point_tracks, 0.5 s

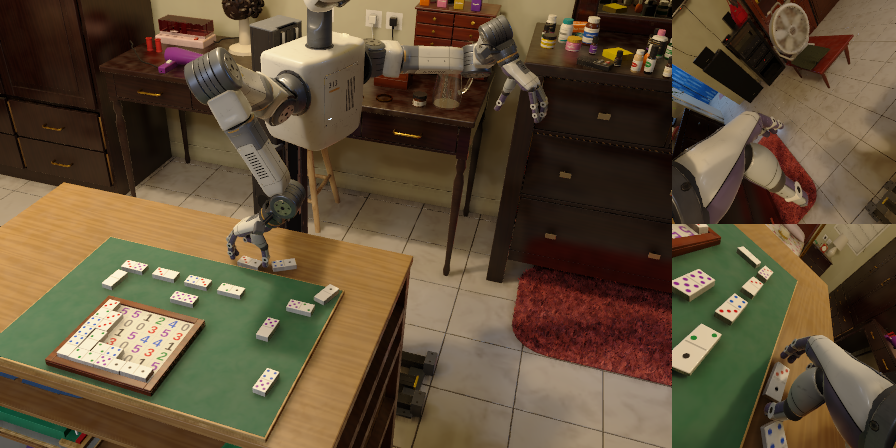R -217 85 1626, -2 83 56, -91 -25 33, 74, tips 15 2 124, 24 91 126, 7 91 125, -10 40 66, -21 39 60. L 495 -304 1761, -2 84 55, -80 -34 50, 96, tips 15 12 123, 21 -106 124, 4 -106 125, -13 -107 122, -28 -104 102. Base. Camera 1814, 2 -84 -55
0: (246.1, 217.0, 1.559)
1: (264.9, 261.9, 1.610)
2: (232.7, 251.9, 1.641)
3: (0.015, 0.002, 0.124)
4: (0.024, 0.091, 0.126)
5: (0.007, 0.091, 0.125)
6: (-0.010, 0.040, 0.066)
7: (-0.021, 0.039, 0.060)
10: (524.5, 68.8, 1.695)
11: (497.1, 106.1, 1.789)
12: (537.0, 116.9, 1.732)
13: (0.015, 0.012, 0.123)
14: (0.021, -0.106, 0.124)
15: (0.004, -0.106, 0.125)
16: (-0.013, -0.107, 0.122)
17: (-0.028, -0.104, 0.102)
base: (0.000, 0.000, 0.000)

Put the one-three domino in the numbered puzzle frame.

0: (246.2, 220.3, 1.564)
1: (264.9, 265.0, 1.615)
2: (232.8, 255.0, 1.646)
3: (0.015, 0.003, 0.124)
4: (0.024, 0.091, 0.125)
5: (0.006, 0.091, 0.125)
6: (-0.010, 0.040, 0.065)
7: (-0.021, 0.039, 0.059)
10: (524.6, 68.9, 1.695)
11: (497.1, 106.1, 1.789)
12: (537.1, 117.0, 1.732)
